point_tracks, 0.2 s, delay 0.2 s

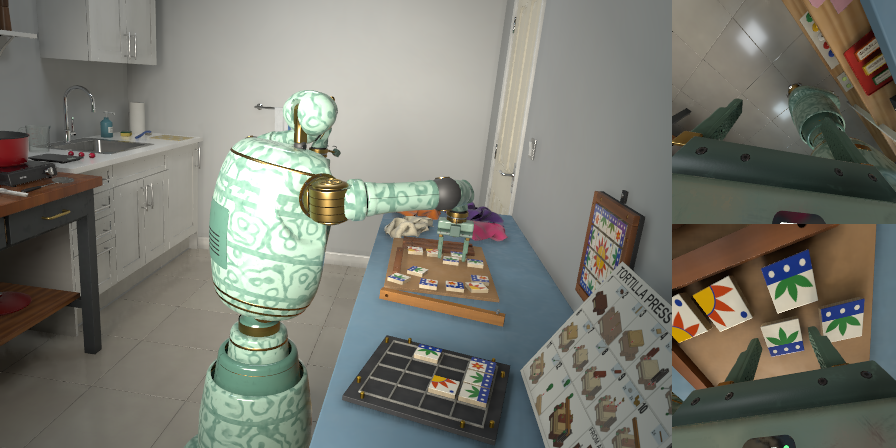R 379 104 1756, -7 96 27, 97 13 -21, 66. L -72 -127 1973, -7 96 27, 44 27 -86, 110. Base. Camera 569, 7 -96 -26
0: (455.4, 219.5, 1.724)
1: (437.5, 253.1, 1.764)
2: (464.1, 256.7, 1.747)
10: (317.3, 155.9, 1.941)
11: (322.8, 192.3, 1.917)
12: (308.4, 184.8, 2.028)
base: (0.000, 0.000, 0.000)

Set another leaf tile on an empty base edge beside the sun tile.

0: (455.2, 221.2, 1.725)
1: (437.4, 254.7, 1.766)
2: (464.0, 258.3, 1.748)
